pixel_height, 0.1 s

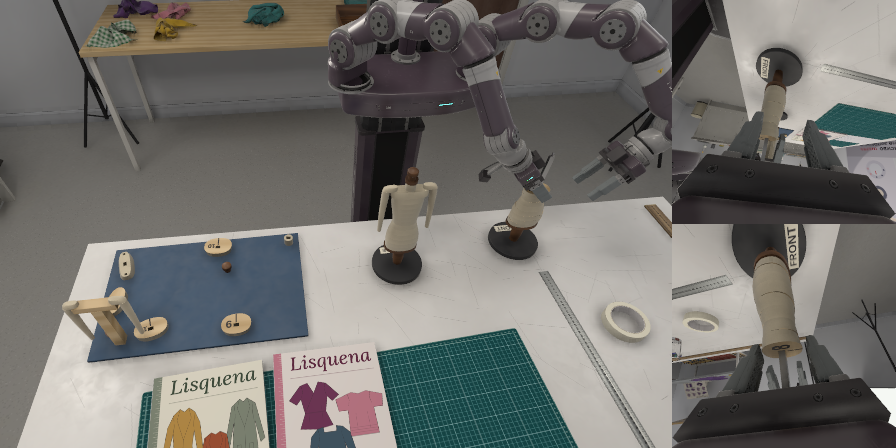R 534 759 839, 67 74 8, -12 1 99, 60. L 655 753 838, -66 74 -13, 20 0 -98, 57. Base. Camera 975, 1 73 68, 100 -1 0

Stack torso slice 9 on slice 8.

R537186218500500500500 L588203204500476499500 B500500500
